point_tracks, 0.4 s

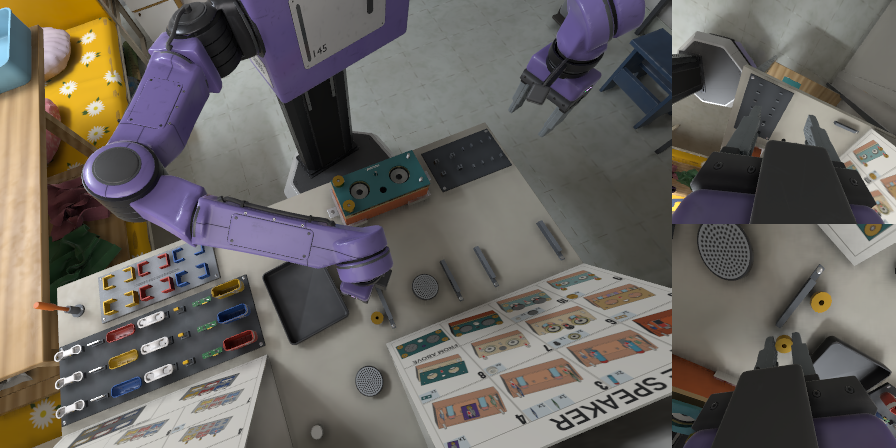R 58 116 656, 11 36 93, -38 88 -30, 24. L 371 -204 621, 11 36 93, 58 74 -35, 63. Base. Camera 685, -11 -36 -93
0: (362.2, 266.9, 0.545)
1: (368.0, 271.2, 0.662)
2: (360.3, 291.5, 0.649)
10: (565.7, 63.9, 0.510)
11: (548.9, 129.0, 0.607)
12: (514.3, 101.8, 0.636)
base: (0.000, 0.000, 0.000)

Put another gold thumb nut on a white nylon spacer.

0: (371.7, 242.7, 0.514)
1: (371.4, 256.8, 0.629)
2: (373.2, 267.0, 0.621)
10: (565.6, 63.7, 0.510)
11: (548.9, 128.8, 0.607)
12: (514.3, 101.6, 0.636)
